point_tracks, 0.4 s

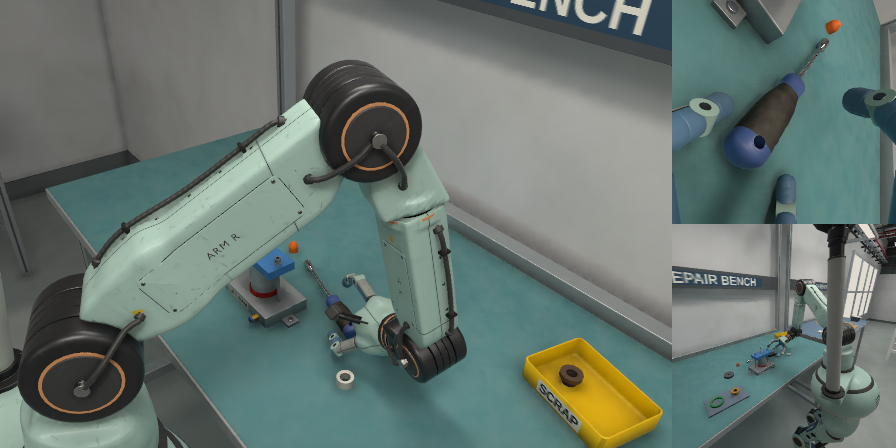R 32 157 1030, -37 -3 93, 70 -67 26, 90, tips 0 -50 146, 48 28 146, -45 29 147. Base. Camera 1591, 3 -83 -55
0: (384.7, 327.2, 0.918)
1: (331.2, 336.6, 1.015)
2: (375.1, 291.7, 1.044)
3: (0.000, -0.050, 0.146)
4: (0.048, 0.028, 0.146)
5: (-0.045, 0.029, 0.147)
base: (0.000, 0.000, 0.000)

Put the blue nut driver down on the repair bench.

0: (383.4, 329.2, 0.921)
1: (328.2, 340.8, 1.017)
2: (376.0, 291.6, 1.048)
3: (0.000, -0.062, 0.146)
4: (0.044, 0.025, 0.146)
5: (-0.047, 0.025, 0.146)
